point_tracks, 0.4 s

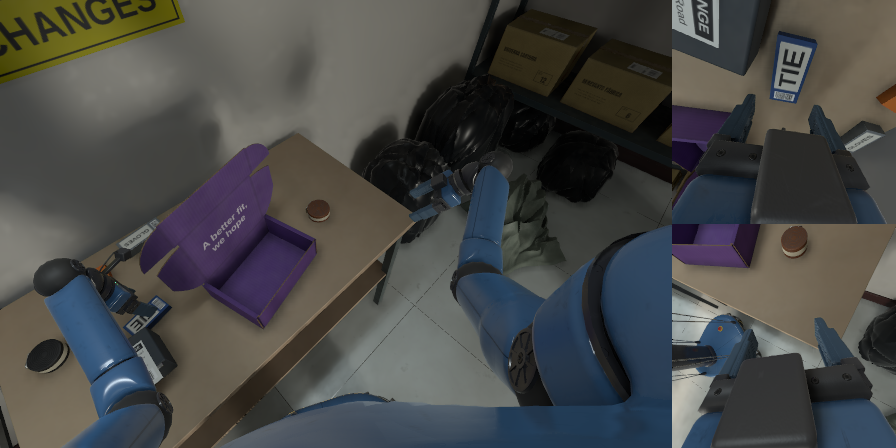R 227 -55 876, -69 36 63, 17 -76 63, 83. L -506 201 789, 10 44 89, -85 -43 31, 78. Base. Camera 848, 0 -58 -81
0: (453.7, 185.1, 0.801)
1: (414.3, 217.1, 0.844)
2: (414.6, 191.1, 0.909)
10: (101.6, 289.9, 0.682)
11: (125.9, 291.9, 0.804)
12: (150.7, 311.3, 0.774)
base: (0.000, 0.000, 0.000)

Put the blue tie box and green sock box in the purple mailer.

0: (453.6, 185.1, 0.801)
1: (415.2, 218.0, 0.846)
2: (413.3, 190.1, 0.906)
